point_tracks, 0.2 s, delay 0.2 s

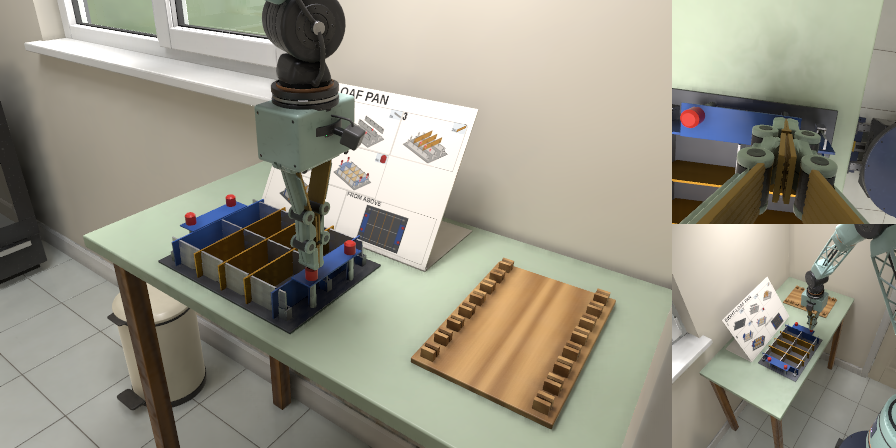R -39 45 842, 1 88 48, -63 38 -68, 0. Base. Camera 542, -1 -88 -47
0: (307.5, 181.2, 0.784)
1: (314.2, 249.6, 0.849)
2: (305.7, 255.0, 0.835)
base: (0.000, 0.000, 0.000)

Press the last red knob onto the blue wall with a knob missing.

0: (307.7, 186.8, 0.789)
1: (314.3, 254.4, 0.853)
2: (305.8, 259.8, 0.840)
